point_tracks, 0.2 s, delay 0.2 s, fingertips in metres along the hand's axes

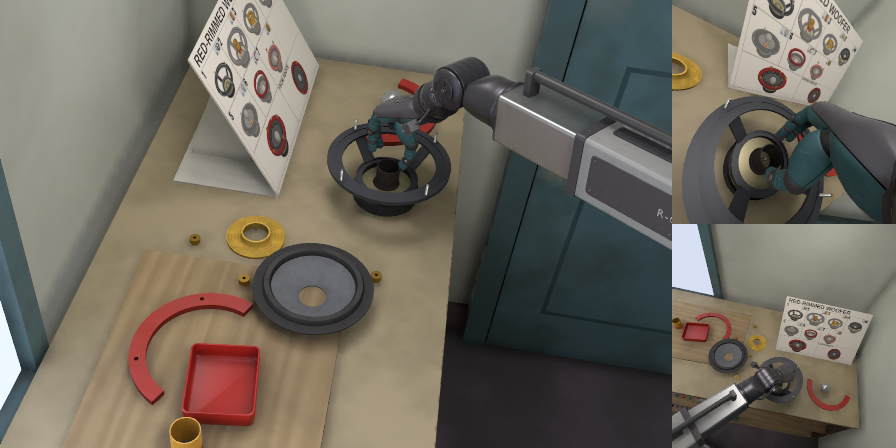R 92 -123 1512, -6 72 69, -67 -54 51, 50, tips 15 15 122, 24 80 123, 7 80 123, -8 31 78, -18 32 70. Base. Camera 1059, 7 -72 -70
0: (396.1, 94.9, 1.428)
1: (403.0, 162.2, 1.494)
2: (374.5, 141.8, 1.529)
3 thumb: (0.015, 0.015, 0.122)
4 index: (0.024, 0.080, 0.123)
5 middle: (0.007, 0.080, 0.123)
6 ring: (-0.008, 0.031, 0.078)
7 little: (-0.018, 0.032, 0.070)
base: (0.000, 0.000, 0.000)

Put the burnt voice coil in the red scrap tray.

0: (395.2, 98.9, 1.434)
1: (402.4, 165.8, 1.499)
2: (373.8, 145.2, 1.535)
5 middle: (0.006, 0.080, 0.123)
6 ring: (-0.008, 0.031, 0.079)
